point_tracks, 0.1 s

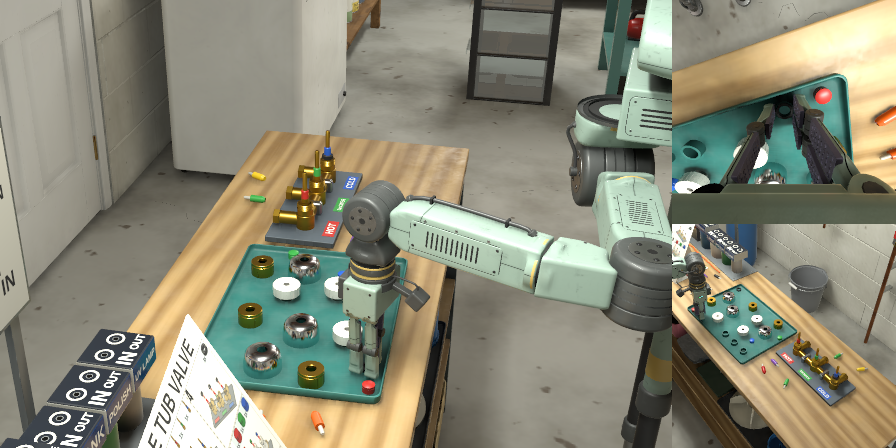R 50 199 1414, -1 88 47, -47 41 -78, 23. Camera 869, 1 -88 -47
0: (370.8, 288.4, 1.357)
1: (374.8, 349.7, 1.431)
2: (362.0, 364.8, 1.397)

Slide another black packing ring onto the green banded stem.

0: (370.9, 288.4, 1.357)
1: (374.0, 350.8, 1.428)
2: (363.0, 363.7, 1.399)
